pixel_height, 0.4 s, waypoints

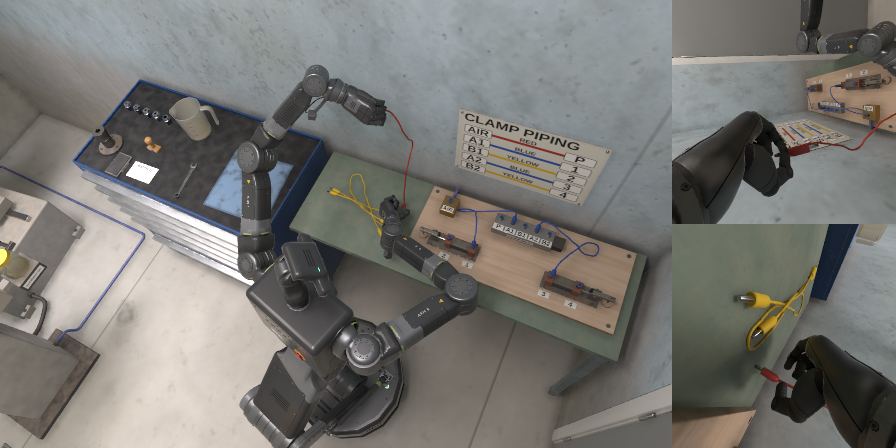R -18 1559 882, 62 47 63, -75 14 64, 11, tips 17 29 107, 18 66 108, 6 44 75, -10 40 66, -21 39 60. L -45 1109 936, 67 64 37, -47 0 88, 0, tips 17 -38 108, 19 -51 108, 7 -45 63, -10 -43 56, -22 -42 51. Base. Camera 1594, -15 87 46, 99 16 0

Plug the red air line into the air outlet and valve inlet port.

R401204035500501501499t500500500m500500500r500500500l500500499 L383113486500500500501t502488493i502511492m500499499r500500499l500500500 B500500500
